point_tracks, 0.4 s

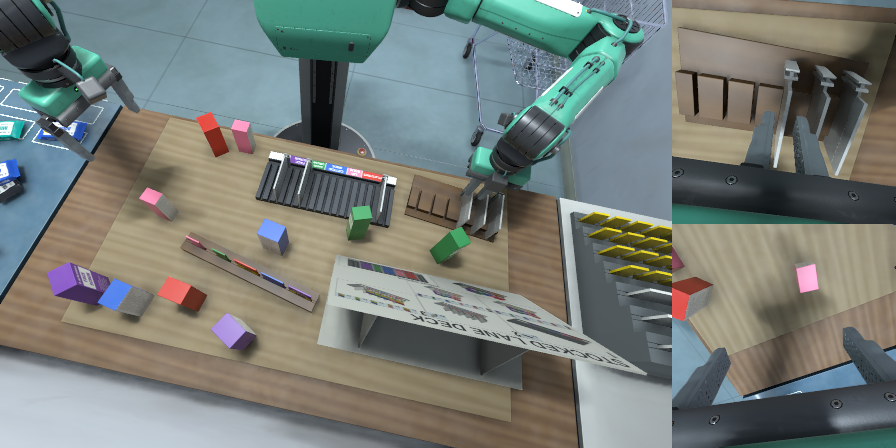R -403 -169 558, -7 38 92, -41 83 -38, 110. L 328 -75 735, -7 39 92, 95 31 -7, 19. Base. Camera 728, 7 -39 -92
0: (58.0, 71.9, 0.448)
1: (132.2, 102.7, 0.583)
2: (82.0, 155.1, 0.533)
10: (503.5, 161.4, 0.625)
11: (483.1, 193.3, 0.734)
12: (466.8, 188.3, 0.737)
base: (0.000, 0.000, 0.000)

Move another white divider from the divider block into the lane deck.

0: (58.0, 71.9, 0.448)
1: (132.2, 102.8, 0.582)
2: (82.0, 155.1, 0.533)
10: (494.9, 170.6, 0.656)
11: (476.5, 200.0, 0.765)
12: (460.9, 195.1, 0.767)
